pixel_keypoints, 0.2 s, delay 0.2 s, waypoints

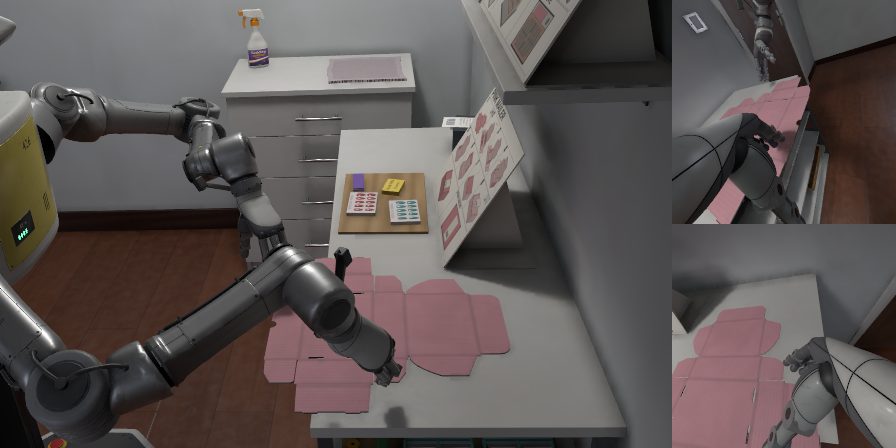R 31 201 1217, -24 29 93, 86 50 7, 104, tips 9 -10 133, 25 113 135, 7 112 136, -11 113 131. L -159 84 1526, -4 90 43, -64 -36 68, 104, tips 9 10 133, 25 -113 135, 7 -112 135, -11 -113 131. Base. Camera 1659, -5 -87 -48

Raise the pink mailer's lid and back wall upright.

R546683495494650497555711501t500500500i500500500m500500500r500500500 L414495504398556504430592502t500500500i500500500m500500501 B500500500
